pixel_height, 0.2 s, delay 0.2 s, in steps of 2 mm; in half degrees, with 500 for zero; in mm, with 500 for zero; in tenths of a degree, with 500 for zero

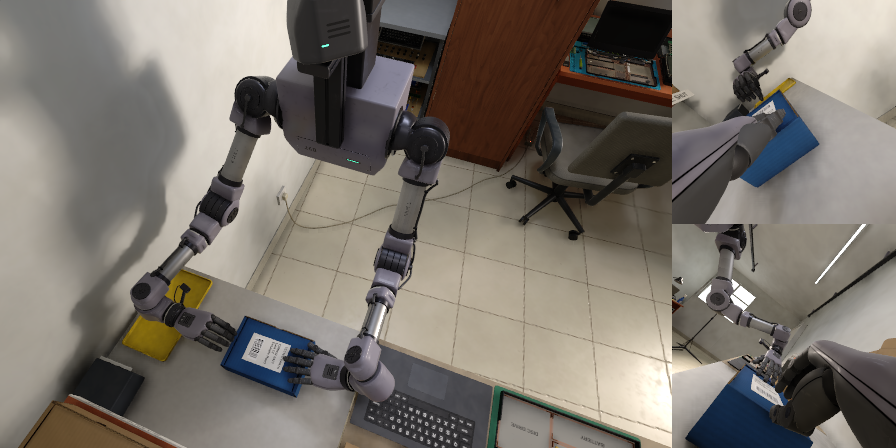R -282 1004 285, 68 68 -26, 64 -73 -25, 16, tips 15 31 124, 22 62 126, 5 62 125, -12 62 122, -32 64 109. L -23 1061 204, -16 99 5, 94 17 -30, 29, tips 55 -104 74, 30 -143 97, 5 -154 101, -20 -143 98, -44 -122 85. Base. Camera 1921, 1 84 54, 100 -1 0

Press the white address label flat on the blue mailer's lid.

R227334437501501503490t500499500i500499500m500500500r500499500 L320368428500499497484t500500500i500499499m500512512r500500501l500500501
